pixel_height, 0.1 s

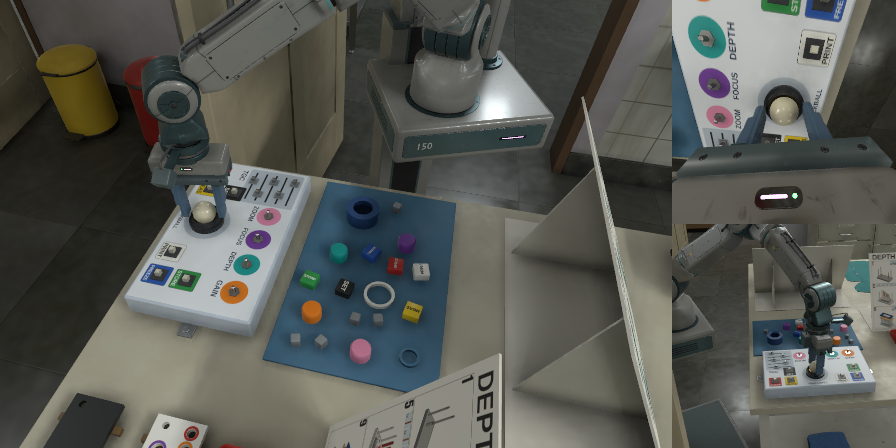R -212 580 574, 1 100 0, -100 1 2, 49. Camera 645, 1 73 68, 100 -1 0

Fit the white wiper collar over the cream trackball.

R202198090500503500500
